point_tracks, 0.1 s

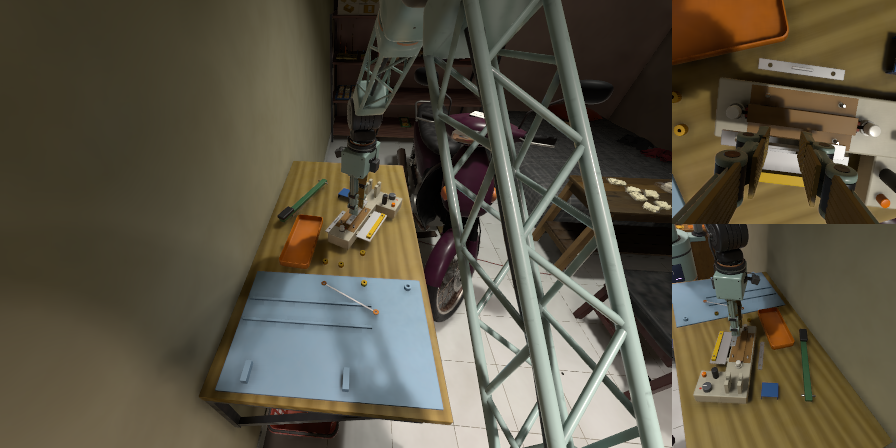R 77 -68 989, -1 72 69, 50 -60 63, 35. Camera 760, 0 -74 -68
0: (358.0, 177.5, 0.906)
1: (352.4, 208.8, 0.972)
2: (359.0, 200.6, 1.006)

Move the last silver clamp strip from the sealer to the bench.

0: (368.1, 185.8, 0.879)
1: (362.8, 216.9, 0.946)
2: (367.7, 210.3, 0.973)
